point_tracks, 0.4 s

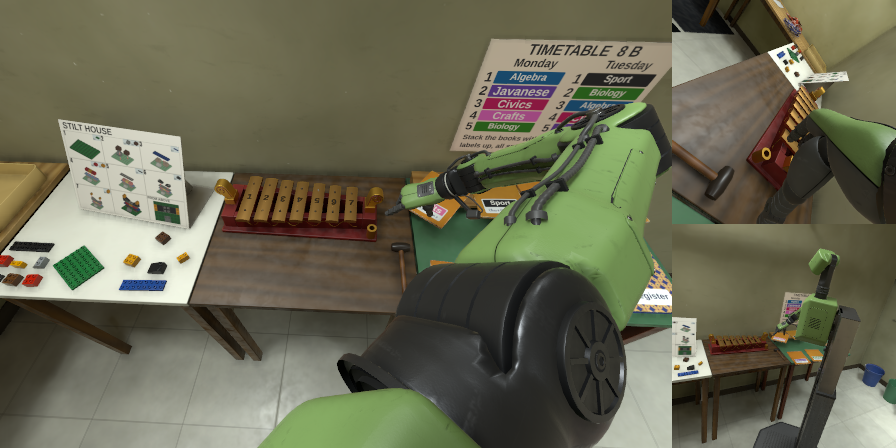R 201 -30 838, 0 34 94, -100 -3 1, 71, tips 15 -12 123, 15 105 124, 6 44 75, -10 40 66. Base. Head -46 53. Camera 826, 0 -60 -80
0: (419.3, 193.3, 0.725)
1: (424.3, 212.7, 0.838)
2: (391.3, 211.8, 0.838)
3: (0.015, -0.012, 0.123)
4: (0.015, 0.105, 0.124)
5: (0.006, 0.044, 0.075)
6: (-0.010, 0.040, 0.066)
base: (0.000, 0.000, 0.000)
head: (-0.801, 0.921)

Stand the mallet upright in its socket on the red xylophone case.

0: (419.5, 198.9, 0.727)
1: (421.1, 217.5, 0.839)
2: (396.0, 216.8, 0.840)
3: (0.015, 0.001, 0.125)
4: (0.015, 0.091, 0.125)
5: (0.006, 0.044, 0.074)
